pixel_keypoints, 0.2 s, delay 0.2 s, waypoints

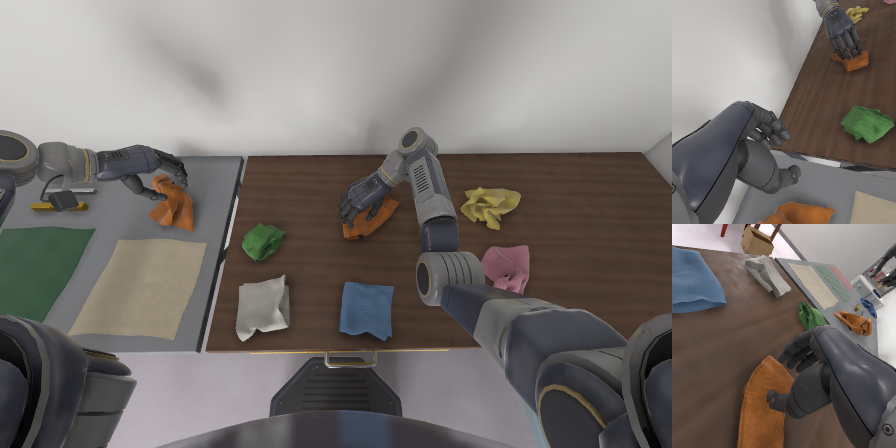R 64 -10 737, -12 58 81, -90 27 -33, 40, tips 15 20 124, 21 74 125, 4 75 125, -13 75 121, -28 77 109. L -364 -78 607, 18 39 90, -75 64 -13, 36, tips 15 -21 124, 21 -72 125, 4 -72 125, -12 -72 122, -28 -74 109. Base. Head 0 57. Camera 1471, 0 -54 -84

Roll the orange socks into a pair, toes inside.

R531455521530494516514501521t500500500i500500500m500500500r500500500l500500500 L288396500326457501345435499t500500500i501501500m500500500r500500500l500500500 B499500500
